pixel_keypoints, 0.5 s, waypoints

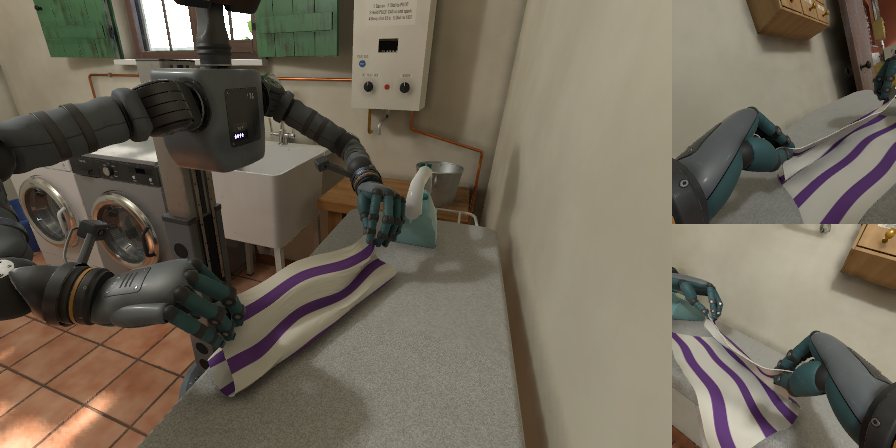R -129 112 410, 64 57 51, 76 -53 -37, 0, tips 16 40 125, 22 51 126, 7 51 126, -12 47 122, -28 49 109. L 65 26 598, -10 94 -34, -40 27 87, 0, tips 15 -45 124, 22 -53 126, 4 -51 125, -12 -47 122, -27 -49 109. Camera 1230, 1 -91 -42

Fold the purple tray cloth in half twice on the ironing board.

R298572672376648601385633600t505539478i497476488m498488493r500500500l500500500 L513453592514534579515528581t505465479i496526488m501511495r500500500l500499500
